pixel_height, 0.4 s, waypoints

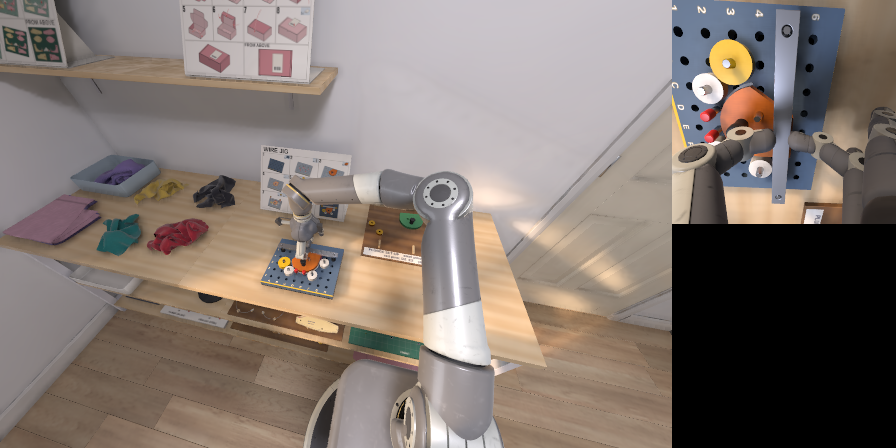R -110 697 530, -1 100 0, 21 0 98, 12, tips 0 -21 158, 30 108 170, 0 14 160, -30 95 176. Base. Camera 758, 0 72 69, 100 0 0

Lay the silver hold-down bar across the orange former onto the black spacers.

R306248061500500500501t500498500i500501500m500500500r500500500
